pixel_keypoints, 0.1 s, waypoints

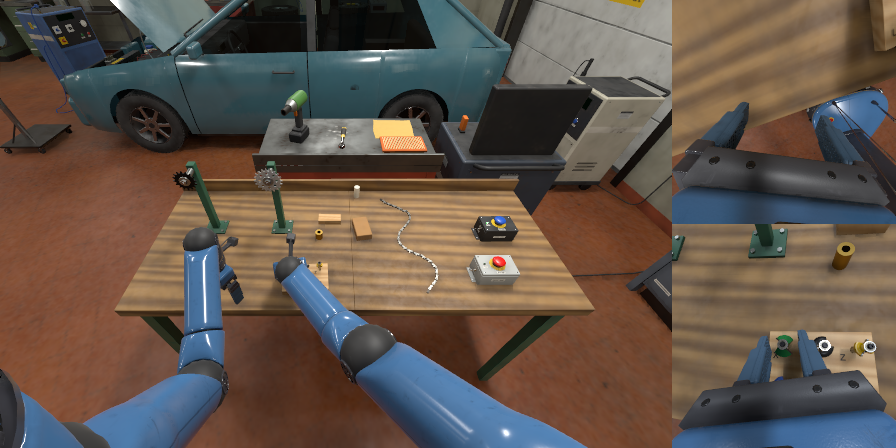R -150 139 947, -15 9 98, 97 -17 16, 39. L -329 198 860, 0 69 73, 84 40 -37, 94. Camera 822, 0 -70 -71

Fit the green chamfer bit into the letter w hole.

R454565500451562503457561497 L378562500
